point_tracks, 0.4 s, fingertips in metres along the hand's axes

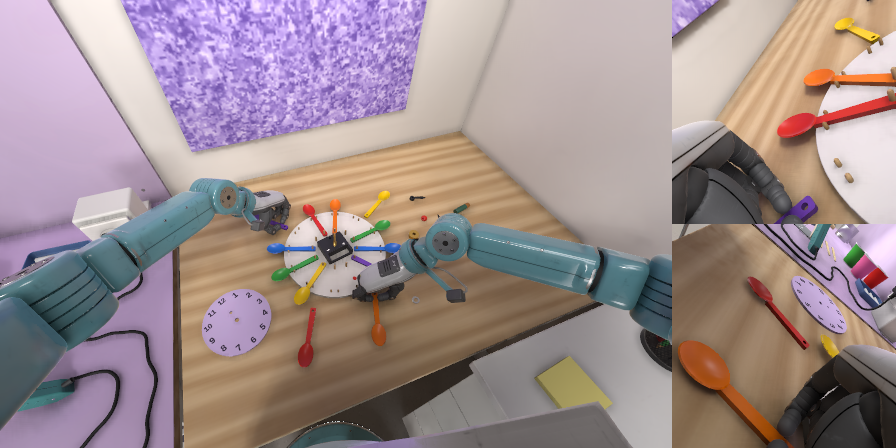R 80 160 618, -4 63 77, -100 4 -8, 1, tips 19 34 106, 19 56 108, 6 45 63. L -142 4 744, 14 65 75, -46 71 -54, 1, tips 19 -34 107, 19 -55 108, 7 -45 63. Base. Head -9 51. Camera 579, 0 -63 -78
0: (381.5, 269.5, 0.525)
1: (377.5, 297.7, 0.619)
2: (367.6, 298.4, 0.617)
3 thumb: (0.019, 0.034, 0.106)
4 index: (0.019, 0.056, 0.108)
5 middle: (0.006, 0.045, 0.063)
10: (265.0, 190.2, 0.654)
11: (277.5, 227.6, 0.738)
12: (282.1, 221.7, 0.749)
13 thumb: (0.019, -0.034, 0.107)
14 index: (0.019, -0.055, 0.108)
15 middle: (0.007, -0.045, 0.063)
base: (0.000, 0.000, 0.000)
head: (-0.155, 0.889)

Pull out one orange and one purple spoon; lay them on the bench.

0: (382.0, 266.7, 0.517)
1: (379.0, 295.8, 0.611)
2: (366.9, 296.5, 0.609)
3 thumb: (0.019, 0.030, 0.106)
4 index: (0.019, 0.059, 0.108)
5 middle: (0.006, 0.045, 0.062)
10: (264.4, 187.8, 0.647)
11: (276.5, 226.7, 0.729)
12: (282.2, 219.5, 0.743)
13 thumb: (0.019, -0.030, 0.107)
14 index: (0.018, -0.058, 0.109)
15 middle: (0.007, -0.045, 0.064)
